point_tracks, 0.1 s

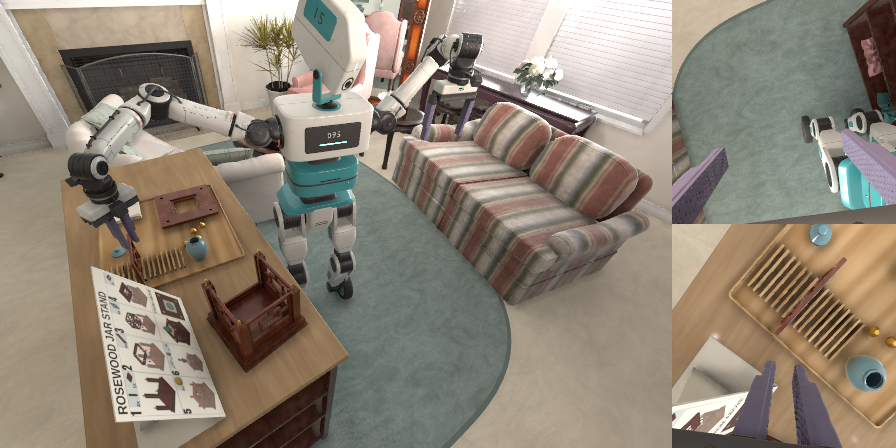R -608 51 917, -8 72 68, 43 -59 68, 20. L 351 -300 1034, -6 74 67, -93 20 -31, 128. Base. Camera 1716, 6 -74 -67
0: (111.8, 209.5, 0.835)
1: (122.5, 244.5, 0.903)
2: (134.5, 236.0, 0.930)
10: (451.9, 95.9, 0.954)
11: (421.9, 135.1, 1.011)
12: (458.6, 130.1, 1.057)
base: (0.000, 0.000, 0.000)

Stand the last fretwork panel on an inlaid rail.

0: (107.1, 206.6, 0.861)
1: (117.1, 240.5, 0.931)
2: (130.8, 233.6, 0.954)
10: (451.9, 95.8, 0.954)
11: (421.9, 135.1, 1.011)
12: (458.6, 130.0, 1.057)
